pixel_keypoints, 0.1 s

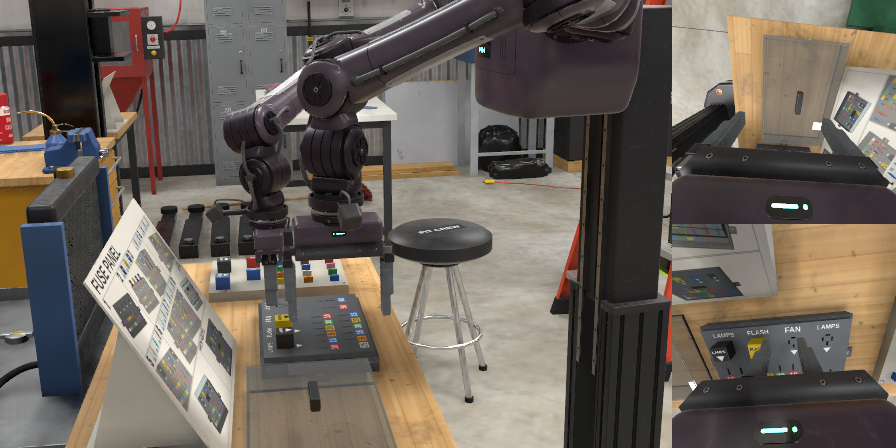R -109 118 1475, 3 96 26, -10 -26 96, 38. L 5 108 1130, 3 96 26, -99 6 -9, 110. Base. Camera 565, -3 -96 -26

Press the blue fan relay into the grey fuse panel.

R420492530424599530424583529 L500490501453628500552618500 B500500500
